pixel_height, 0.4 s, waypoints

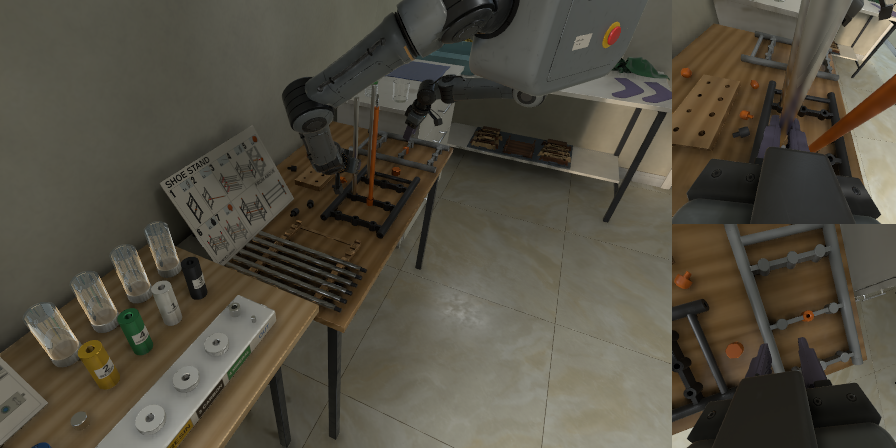R 301 723 1508, -16 93 33, 56 -19 81, 40. L 69 712 1235, 40 50 77, 89 -1 -46, 15. Base. Camera 862, 0 62 78, 100 0 0

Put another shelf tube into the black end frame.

R409133138500500500500 L354169132495500501485 B500500500
